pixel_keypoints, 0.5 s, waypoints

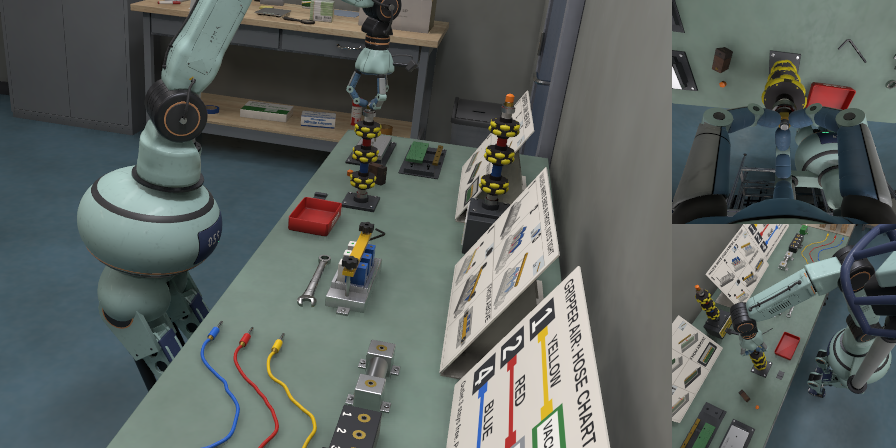R 86 -292 1828, -9 91 42, -60 29 -75, 11, tips 0 -13 132, 12 8 132, -13 6 132. Base. Camera 755, 8 -91 -42

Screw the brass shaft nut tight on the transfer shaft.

R538254500537325497531327503t500507496i491493493m511496493 B500500500
